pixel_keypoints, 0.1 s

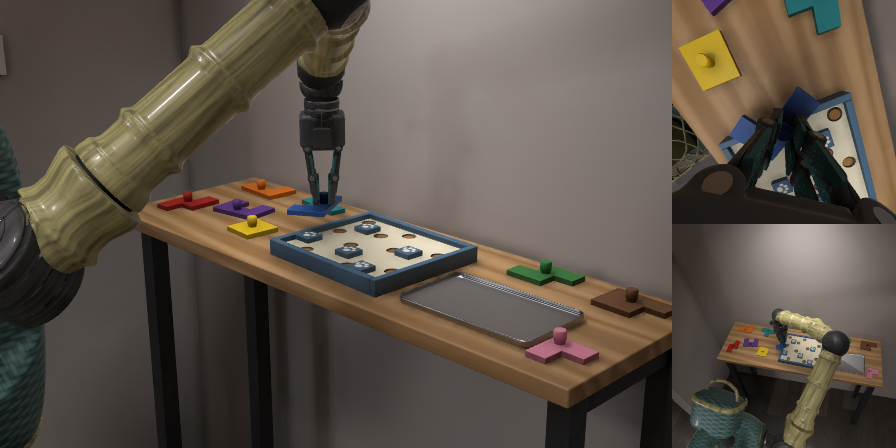R -22 -59 1814, 2 95 32, 100 -2 1, 15. Base. Camera 597, -1 -95 -31

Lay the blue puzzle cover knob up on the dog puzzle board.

R508357493502455490517452495 B500500500
